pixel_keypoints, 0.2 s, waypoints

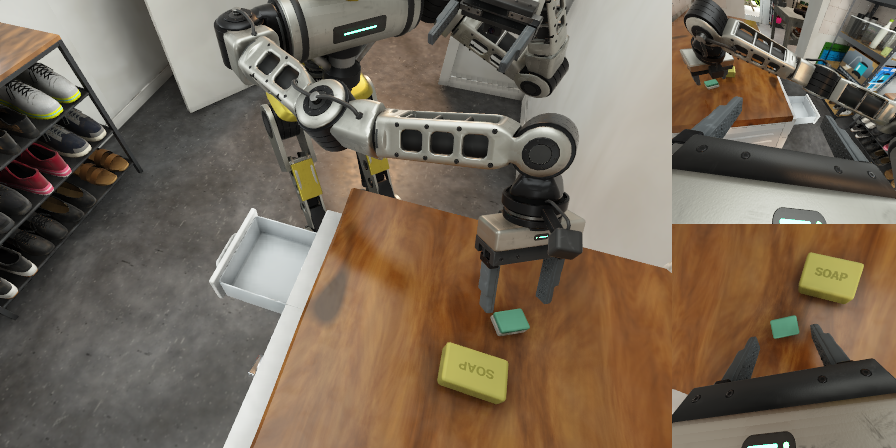R 244 99 500, 7 89 45, -99 13 -10, 72. L 203 -270 565, -59 79 -15, -78 -52 35, 110. Camera 1422, 0 -57 -82

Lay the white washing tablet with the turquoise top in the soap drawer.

R689512523706618520644633520
